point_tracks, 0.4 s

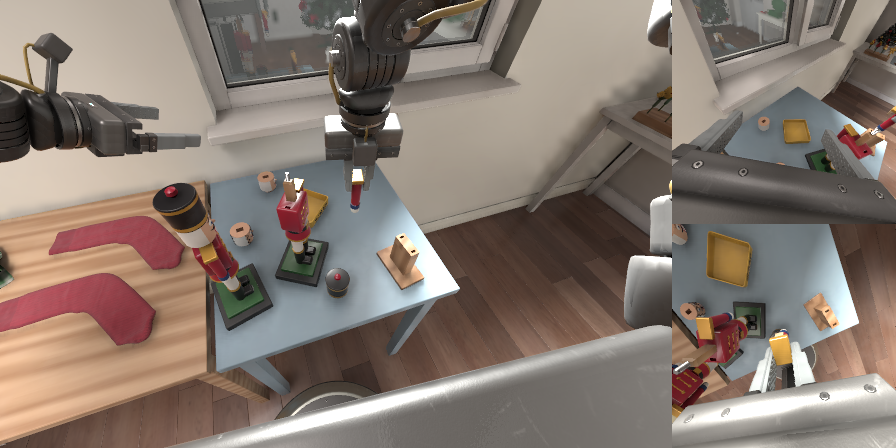R 39 -74 469, 0 59 81, 100 -5 4, 21. L -289 -171 455, 49 -27 83, 80 51 -30, 110. Base. Camera 610, 0 -63 -78
0: (361.9, 121.8, 0.372)
1: (345.1, 182.5, 0.468)
2: (367.5, 181.5, 0.470)
10: (80.6, 121.6, 0.355)
11: (193.4, 140.6, 0.435)
12: (148.0, 111.1, 0.475)
base: (0.000, 0.000, 0.000)

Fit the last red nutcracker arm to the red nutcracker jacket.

0: (293.8, 143.8, 0.350)
1: (297.1, 202.0, 0.447)
2: (308.6, 202.8, 0.446)
10: (80.5, 121.6, 0.355)
11: (193.3, 140.6, 0.435)
12: (148.0, 111.1, 0.474)
